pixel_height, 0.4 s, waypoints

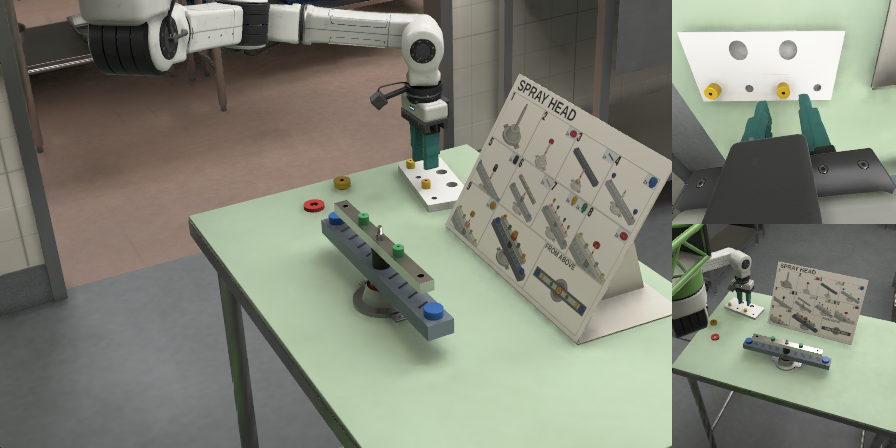R 114 856 1827, 0 100 -1, 41 -1 -91, 34. Base. Camera 935, -3 47 88, 100 6 0

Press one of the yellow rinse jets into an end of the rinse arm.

R425169054501500500500 B500500500
